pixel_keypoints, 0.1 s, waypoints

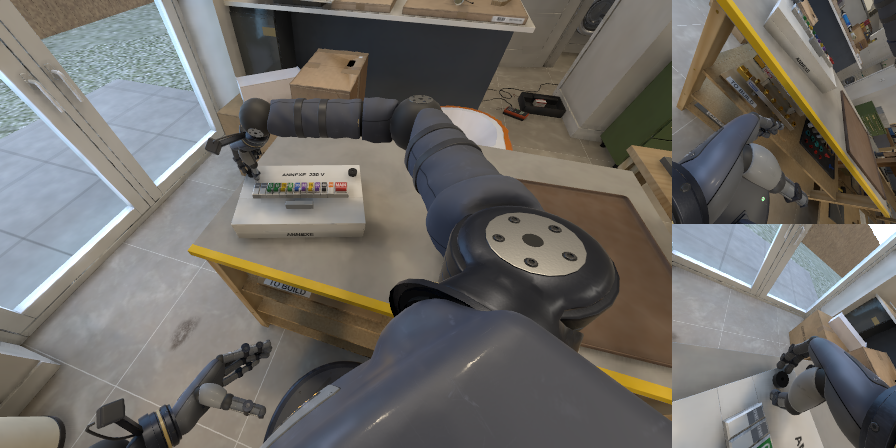R -239 -147 699, 2 61 79, -70 -56 44, 33, tips 15 23 124, 24 70 125, 6 71 125, -10 40 64, -22 40 57. L -133 273 448, 98 3 20, 16 46 -88, 96, tips 15 12 123, 21 -106 124, 4 -106 125, -13 -107 122, -28 -104 102. Base. Head -43 53. Camera 545, 0 -61 -80

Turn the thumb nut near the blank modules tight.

R401362501423424505406415495t500499500i500500500m500500500r500500500l500500502 L353732499 B500500500 E500500
